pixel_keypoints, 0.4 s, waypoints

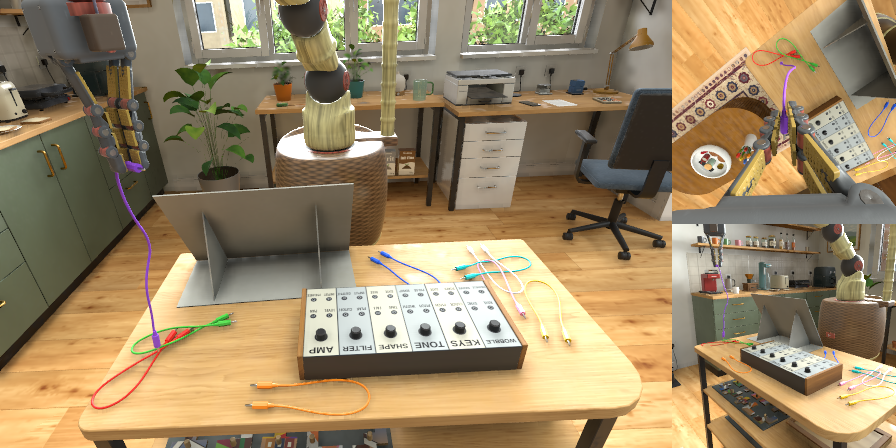R -280 -90 503, 4 88 48, 51 -43 74, 10. Base. Camera 576, -4 -88 -48

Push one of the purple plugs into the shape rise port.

R272260511290408518307399511 B500500500
